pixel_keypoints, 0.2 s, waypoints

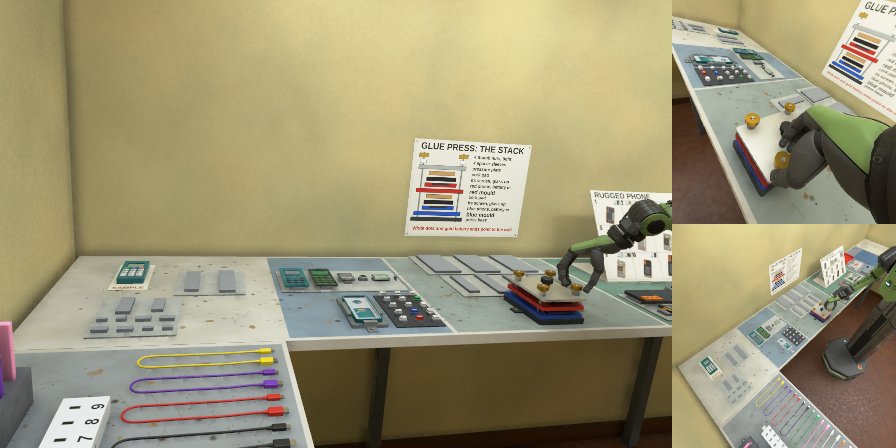R 589 148 1240, -25 97 6, -71 -23 67, 36, tips 15 21 124, 21 72 125, 4 73 125, -12 73 122. Base. Camera 478, 7 -97 -23

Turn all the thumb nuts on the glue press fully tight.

R749518494751595499723583501t500495500i500505500m500505500r500505500 B500500500
